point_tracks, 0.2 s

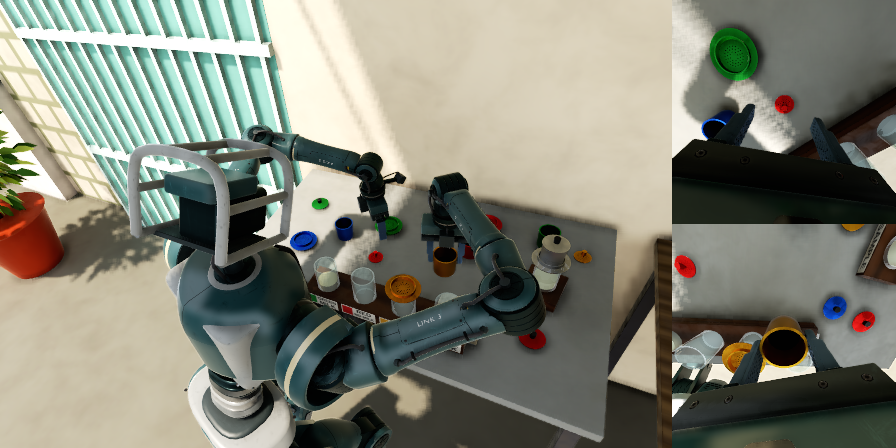R 264 79 1017, 13 73 67, 97 4 -24, 57. L 124 4 1222, 18 72 67, 19 64 -74, 79. Base. Camera 964, -13 -73 -67
0: (446.3, 219.1, 0.936)
1: (427.9, 254.7, 1.026)
2: (460.7, 256.5, 1.008)
10: (372.6, 192.7, 1.141)
11: (382.4, 235.8, 1.185)
12: (373.3, 213.8, 1.258)
base: (0.000, 0.000, 0.000)

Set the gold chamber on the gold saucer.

0: (428.1, 220.5, 0.920)
1: (411.8, 256.3, 1.009)
2: (442.2, 259.0, 0.991)
10: (378.2, 188.2, 1.193)
11: (385.7, 229.9, 1.238)
12: (377.9, 208.7, 1.311)
